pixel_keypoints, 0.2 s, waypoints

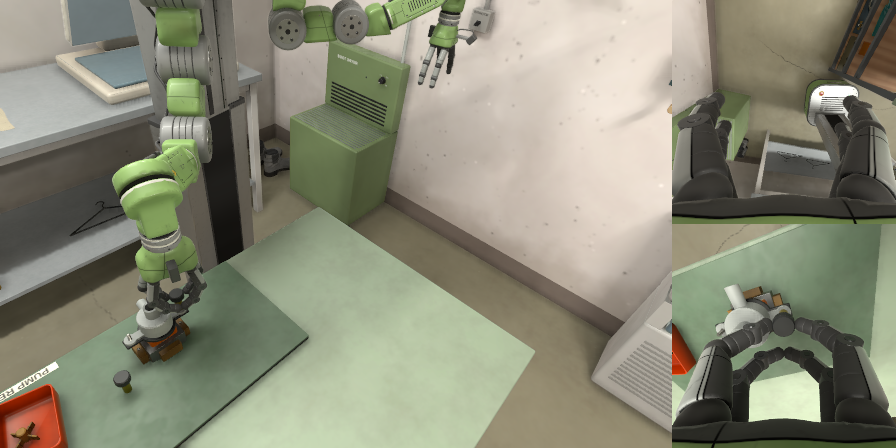R -291 139 757, -8 75 66, 85 -29 44, 23, tips 19 -19 147, 18 20 147, -18 7 142, -18 -8 142. L 308 -461 1267, -8 75 65, -52 53 -67, 126, tips 18 74 147, 18 -74 147, -18 -74 147, -18 74 147. Base. Camera 745, 8 -75 -65

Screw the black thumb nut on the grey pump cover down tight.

R333542503334621496356599509t500498500i500501500m500502500r500498500 L608216500 B500500500
